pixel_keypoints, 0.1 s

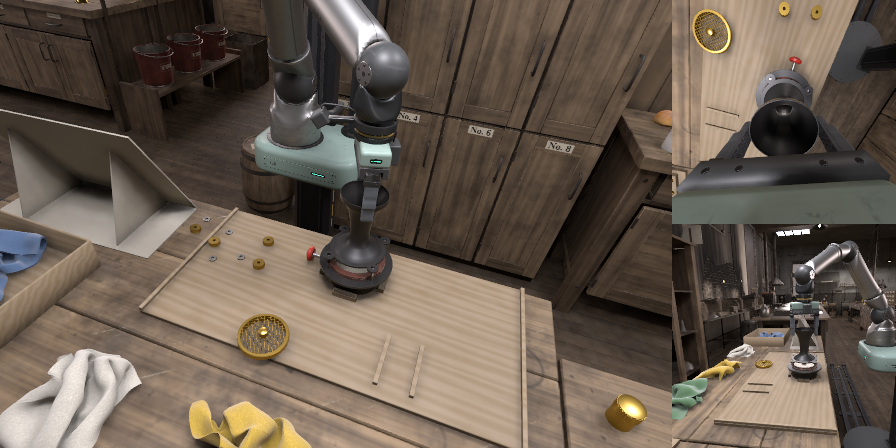R 51 -46 710, -7 78 62, -3 -62 78, 88. Camera 610, 6 -78 -62

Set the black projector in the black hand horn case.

R535372503529488508525441497
